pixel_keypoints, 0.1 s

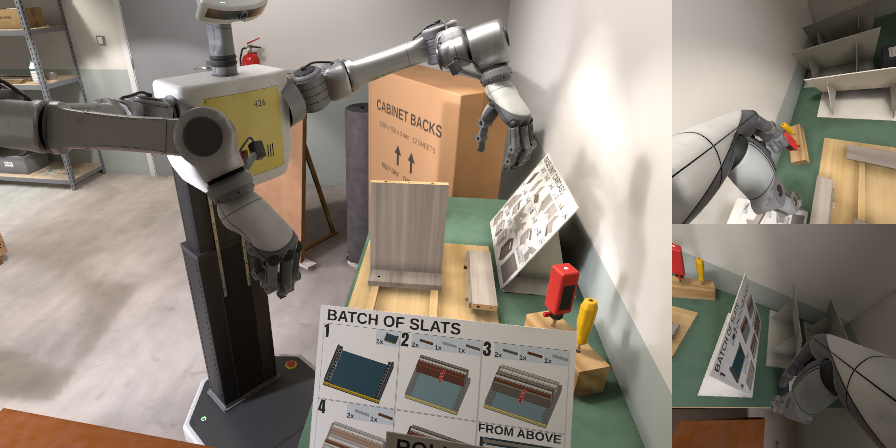R -92 91 708, -8 82 57, 78 40 -48, 6, tips 16 34 134, 17 66 135, 7 47 80, -11 44 72. L 341 -149 1021, -8 82 56, -53 -52 68, 68, tips 12 -9 134, 25 -93 136, 7 -93 135, -11 -93 132. Base. Camera 1509, -3 -89 -45

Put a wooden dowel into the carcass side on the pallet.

R439488502433582500444592503t500499501i500500500m500499500r500500500 L673315502643384500672407504t500500500i500500500m500500500r500500500 B486518518
